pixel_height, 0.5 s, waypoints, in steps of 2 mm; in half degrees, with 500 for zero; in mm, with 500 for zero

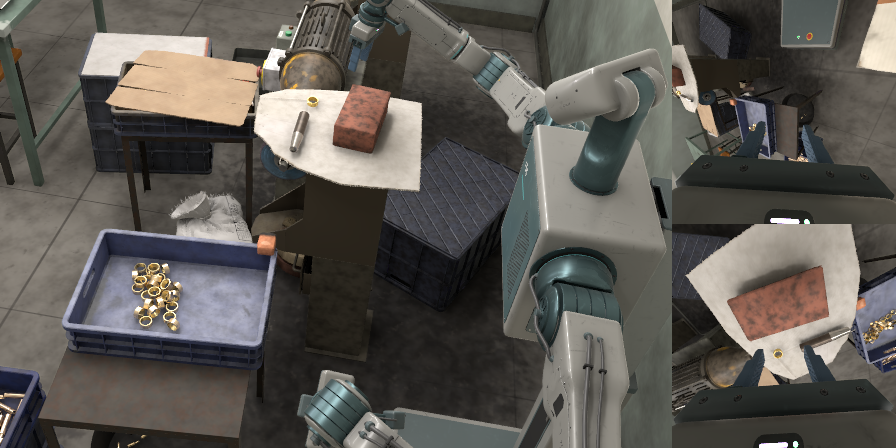R 142 995 1662, -15 99 4, -47 -3 -88, 56. L 64 1003 626, -3 84 54, -17 53 -83, 52. Camera 2103, 6 69 72, 100 -8 0

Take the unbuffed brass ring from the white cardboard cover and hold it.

R315081492503539488500 L288379502548506492500
